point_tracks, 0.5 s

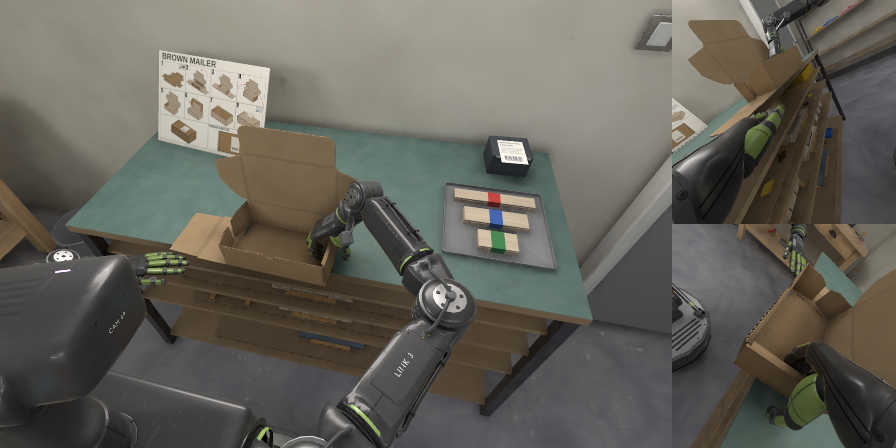R -12 80 936, 16 70 70, -95 -8 30, 60, tips 15 10 124, 21 85 125, 4 84 125, -12 85 121, -28 86 110. L -476 175 985, 44 61 66, -85 51 9, 28, tips 55 -104 75, 26 -140 101, 5 -153 102, -17 -144 98, -40 -123 85. Base. Camera 1564, -2 -68 -73
0: (321.7, 221.4, 0.852)
1: (345.4, 255.9, 0.924)
2: (315.8, 252.8, 0.948)
3: (0.015, 0.010, 0.124)
4: (0.021, 0.085, 0.125)
5: (0.004, 0.084, 0.125)
6: (-0.012, 0.085, 0.121)
7: (-0.028, 0.086, 0.110)
10: (121.6, 264.2, 0.906)
11: (150.9, 292.6, 0.987)
12: (165.5, 283.7, 0.983)
13: (0.055, -0.104, 0.075)
14: (0.026, -0.140, 0.101)
15: (0.005, -0.153, 0.102)
16: (-0.017, -0.144, 0.098)
17: (-0.040, -0.123, 0.085)
base: (0.000, 0.000, 0.000)

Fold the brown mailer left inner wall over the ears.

0: (321.2, 225.4, 0.862)
1: (347.0, 259.5, 0.930)
2: (315.7, 256.7, 0.957)
4: (0.021, 0.093, 0.125)
5: (0.004, 0.088, 0.126)
10: (121.7, 239.7, 0.903)
11: (153.4, 268.1, 0.988)
12: (167.2, 259.2, 0.981)
13: (0.055, -0.104, 0.074)
14: (0.026, -0.143, 0.097)
15: (0.004, -0.153, 0.102)
16: (-0.017, -0.145, 0.097)
17: (-0.040, -0.122, 0.087)
